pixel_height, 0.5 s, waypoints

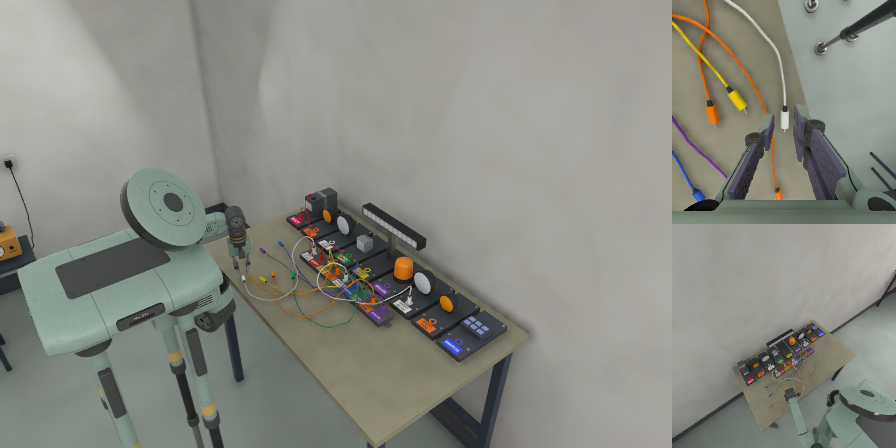R -384 1241 1579, 1 100 0, -96 0 -29, 24. Base. Camera 1301, -1 55 84, 100 1 0

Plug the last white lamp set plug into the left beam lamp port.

R243278020500500501500 B500500500
